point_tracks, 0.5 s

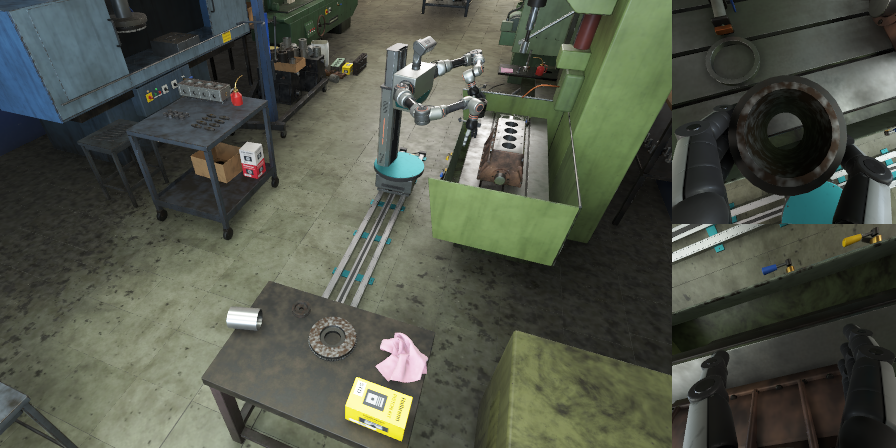R 885 -567 2628, 1 77 64, 56 -54 63, 126, tips 0 -75 145, 23 74 147, 0 74 147, -23 74 147. L 1077 -890 2946, 43 87 23, -67 48 -56, 89, tips 0 57 144, 23 -46 147, 0 -50 147, -23 -46 147. Base. Camera 1453, -1 -76 -64
0: (471.2, 121.6, 2.551)
1: (463.5, 142.7, 2.582)
2: (471.1, 134.0, 2.674)
3: (0.000, -0.075, 0.145)
4: (0.023, 0.074, 0.147)
5: (0.000, 0.074, 0.147)
6: (-0.023, 0.074, 0.147)
10: (473.0, 89.1, 2.918)
11: (475.2, 106.6, 2.915)
12: (482.0, 102.1, 2.976)
13: (0.000, 0.057, 0.144)
14: (0.023, -0.046, 0.147)
15: (0.000, -0.050, 0.147)
16: (-0.023, -0.046, 0.147)
base: (0.000, 0.000, 0.000)

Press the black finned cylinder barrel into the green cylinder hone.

0: (471.0, 121.5, 2.550)
1: (463.3, 142.7, 2.582)
2: (470.9, 133.9, 2.674)
10: (472.9, 88.4, 2.914)
11: (475.5, 105.6, 2.915)
12: (481.4, 101.7, 2.969)
13: (0.000, 0.029, 0.143)
14: (0.023, -0.031, 0.146)
15: (0.000, -0.034, 0.146)
16: (-0.023, -0.031, 0.146)
base: (-0.001, 0.001, 0.003)
